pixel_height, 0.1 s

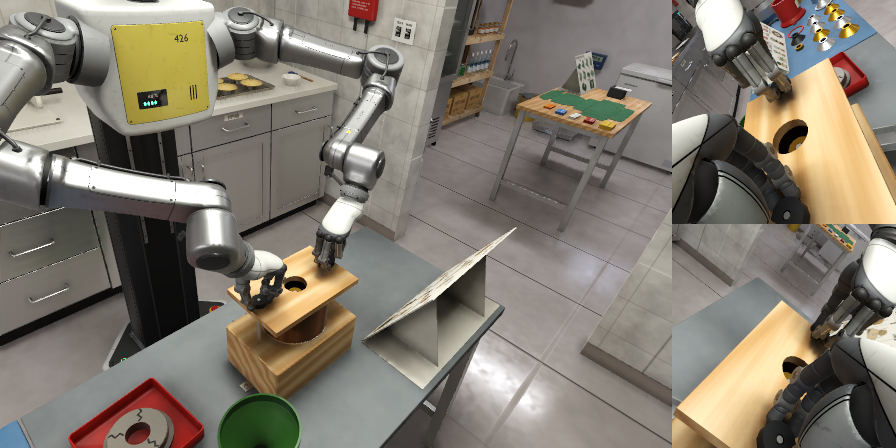R -94 612 621, -1 100 -1, 65 1 76, 23, tips 15 31 134, 26 70 136, 6 70 135, -11 45 62. L 44 612 769, 1 100 0, 45 0 89, 23, tips 15 -31 134, 26 -71 136, 7 -71 135, -11 -45 62. Base. Camera 865, 6 56 83, 100 -10 0

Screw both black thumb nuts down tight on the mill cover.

R257298253500536499485t501522493i497488496m500490496r500500499 L328257253500534500485t501480494i498510497m500510496r500499499 B500500500
